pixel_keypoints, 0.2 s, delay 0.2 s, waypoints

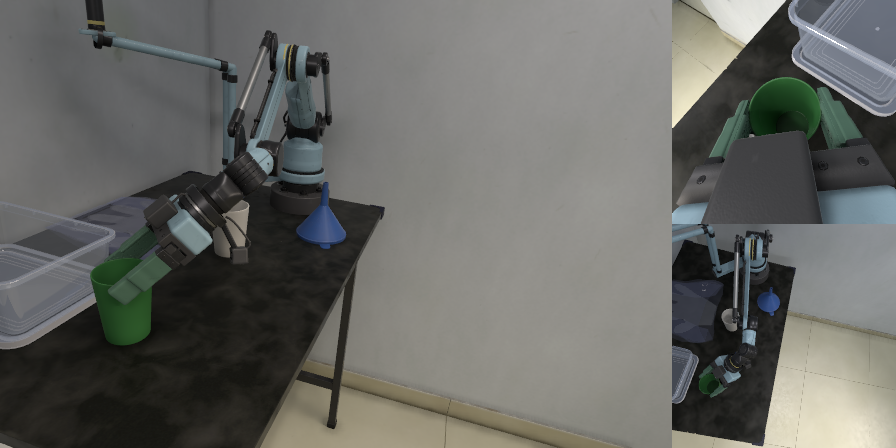R -286 69 566, -74 65 -15, -49 -38 79, 72. Camera 402, 10 -92 -38

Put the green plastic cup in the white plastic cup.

R371404504304506514297473497
